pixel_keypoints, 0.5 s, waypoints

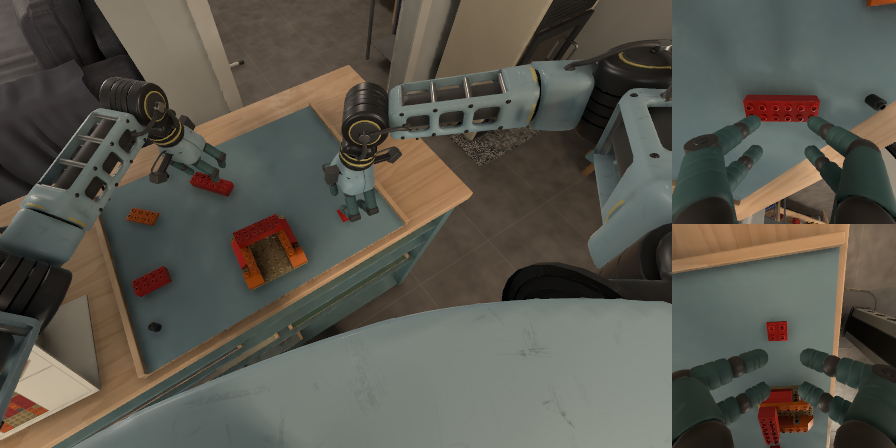R 21 -45 618, -10 49 87, 41 81 -41, 27, tips 19 -21 109, 19 22 109, -19 21 109, -19 -21 109. L -294 -127 677, 6 27 96, -95 -28 14, 48, tips 18 32 131, 19 -32 131, -19 -32 131, -19 32 130. Base. Head -19 63. Camera 1446, 0 -45 -89

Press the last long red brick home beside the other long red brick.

R518408500505455498513477502t500500500i500500500m500499500r500501500 L346379537351408537400430525t500531501i500468500m500468500r500532500 B500500500
